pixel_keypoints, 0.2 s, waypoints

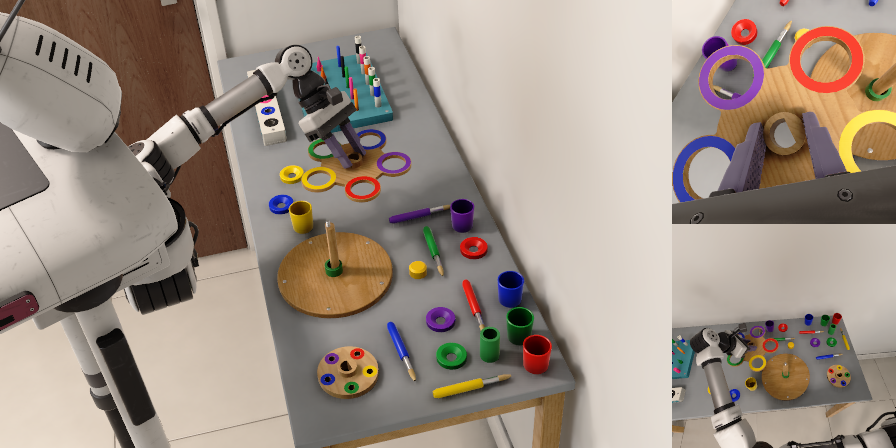R 34 -138 1869, 53 82 24, -63 56 -53, 35. Base. Camera 1334, -10 -74 -67

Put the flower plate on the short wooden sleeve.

R484327483518402475499416482 B500500500
